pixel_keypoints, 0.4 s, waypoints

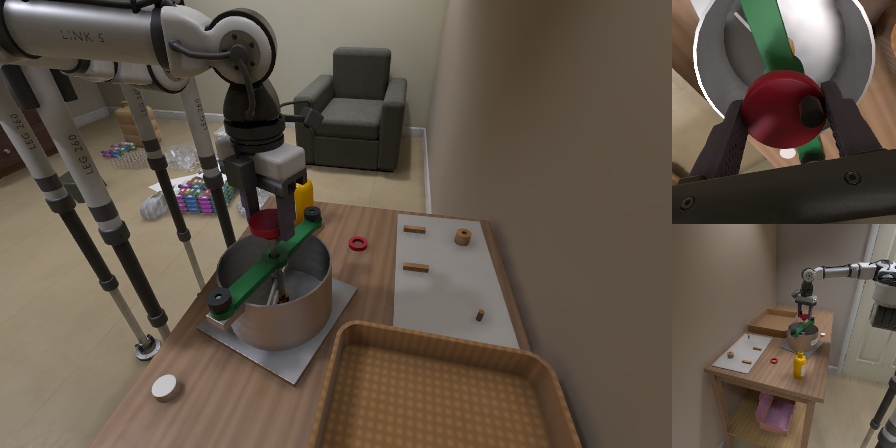R -95 -1 457, 0 81 59, 83 33 -45, 56. Base. Camera 463, 0 -81 -59

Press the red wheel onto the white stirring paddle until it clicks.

R422377497417485492450508502 B500500500
